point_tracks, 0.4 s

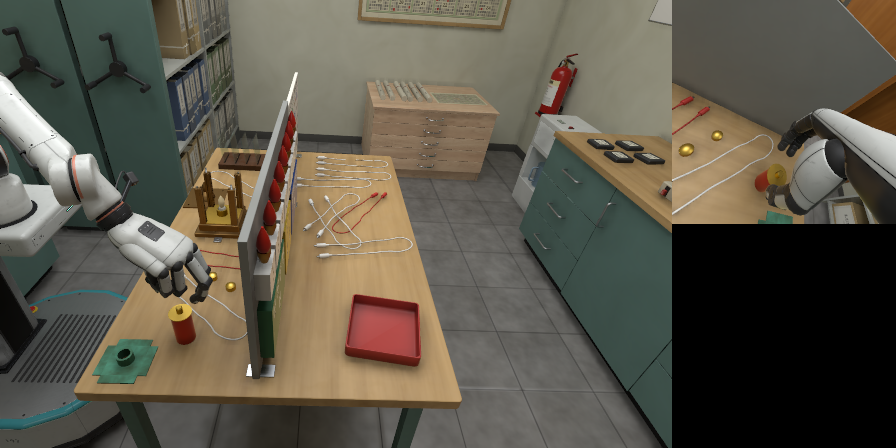R -343 140 842, -7 81 58, 98 16 -11, 64, tips 21 24 177, 33 109 178, 9 109 178, -14 57 94, -30 55 85. Base. Camera 753, 6 -82 -57
0: (167.0, 244.0, 0.773)
1: (159.0, 283.9, 0.847)
2: (195.4, 290.7, 0.837)
3: (0.021, 0.024, 0.177)
4: (0.033, 0.109, 0.178)
5: (0.009, 0.109, 0.178)
6: (-0.014, 0.057, 0.094)
7: (-0.030, 0.055, 0.085)
base: (0.000, 0.000, 0.000)

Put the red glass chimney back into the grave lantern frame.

0: (164.3, 252.7, 0.759)
1: (156.4, 293.0, 0.832)
2: (193.4, 300.0, 0.822)
3: (0.021, 0.023, 0.176)
